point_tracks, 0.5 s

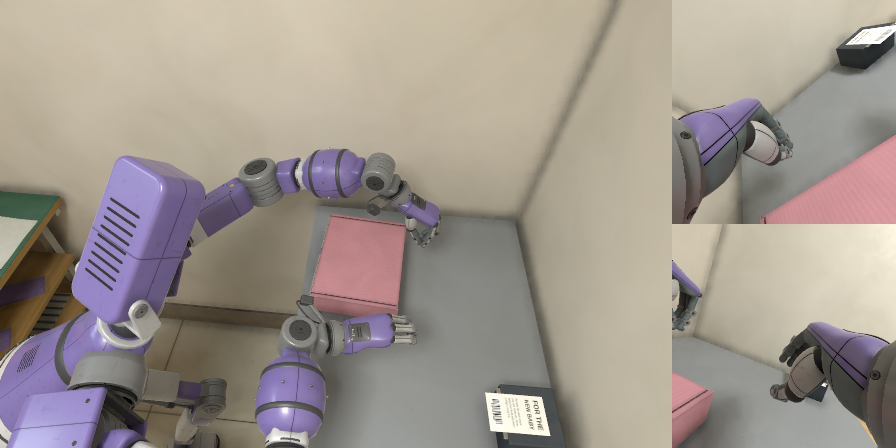R 124 222 947, 59 30 75, 80 -34 -49, 39, tips 15 21 124, 21 75 125, 4 76 125, -13 76 122. L 210 41 1125, 9 68 72, -97 -11 23, 0, tips 15 -42 124, 21 -52 126, 4 -51 125, -13 -51 121. Base. Camera 1002, 1 -67 -74
0: (363.5, 322.7, 0.856)
1: (382.6, 333.4, 0.961)
2: (407.4, 327.0, 0.932)
3: (0.015, 0.021, 0.124)
4: (0.021, 0.075, 0.125)
5: (0.004, 0.076, 0.125)
6: (-0.013, 0.076, 0.122)
10: (422.6, 205.1, 1.038)
11: (416.3, 239.3, 1.127)
12: (424.5, 240.3, 1.123)
13: (0.015, -0.042, 0.124)
14: (0.021, -0.052, 0.126)
15: (0.004, -0.051, 0.125)
16: (-0.013, -0.051, 0.121)
base: (0.000, 0.000, 0.000)

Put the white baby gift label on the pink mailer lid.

0: (399.6, 364.0, 0.818)
1: (421.1, 369.9, 0.918)
2: (445.4, 363.6, 0.888)
3: (0.015, 0.022, 0.124)
4: (0.021, 0.072, 0.125)
5: (0.004, 0.073, 0.125)
6: (-0.013, 0.073, 0.122)
10: (423.6, 205.8, 1.031)
11: (417.2, 240.1, 1.120)
12: (425.4, 241.1, 1.115)
13: (0.015, -0.045, 0.123)
14: (0.021, -0.049, 0.124)
15: (0.004, -0.049, 0.124)
